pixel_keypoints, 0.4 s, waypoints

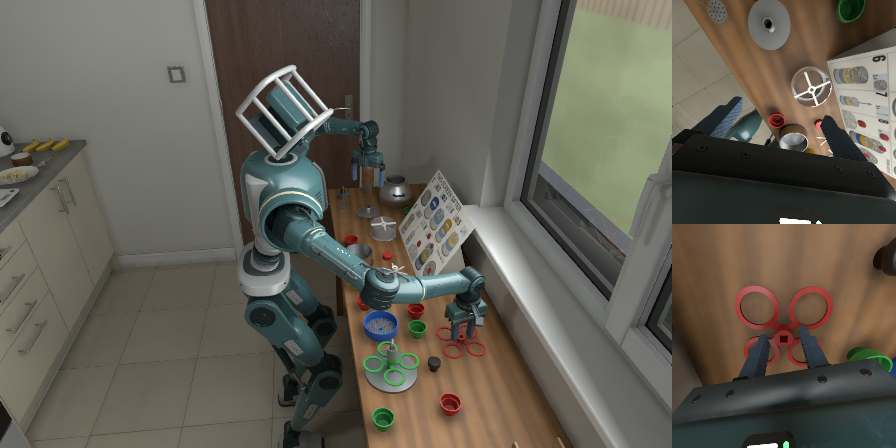R 377 333 1392, 2 85 53, -94 19 -28, 42. L 125 -172 1829, 2 84 53, 83 28 -48, 110. Base. Camera 1057, -3 -85 -53

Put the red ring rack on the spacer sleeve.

R629622504633663503615671504 L531392500545439500517428500 B500500500
